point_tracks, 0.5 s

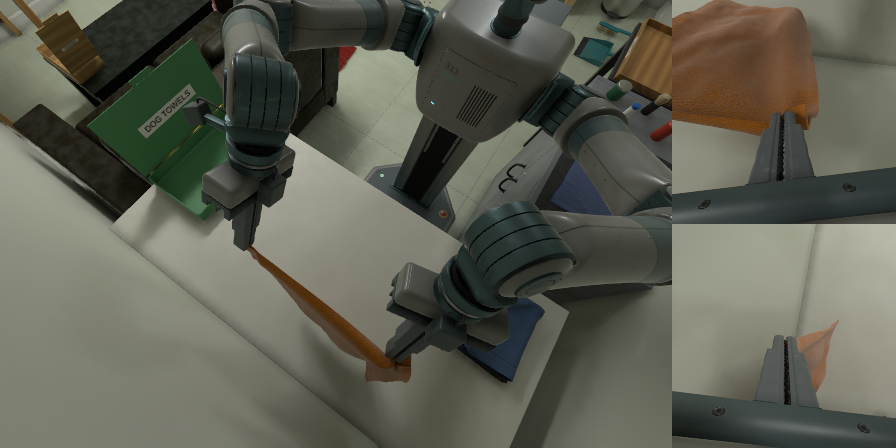R -151 25 534, -28 64 72, 51 -54 67, 3. L 90 187 483, -29 63 72, 92 40 1, 3. Base. Camera 1112, 3 -34 -94
0: (249.5, 185.8, 0.447)
1: (238.3, 242.3, 0.526)
2: (247.9, 234.4, 0.541)
10: (436.8, 313.7, 0.396)
11: (402.8, 351.7, 0.483)
12: (388.5, 345.6, 0.483)
base: (0.000, 0.000, 0.000)

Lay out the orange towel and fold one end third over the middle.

0: (249.5, 185.6, 0.449)
1: (238.5, 241.5, 0.528)
2: (247.3, 234.3, 0.542)
10: (437.3, 313.9, 0.397)
11: (402.6, 351.5, 0.483)
12: (390.3, 346.3, 0.483)
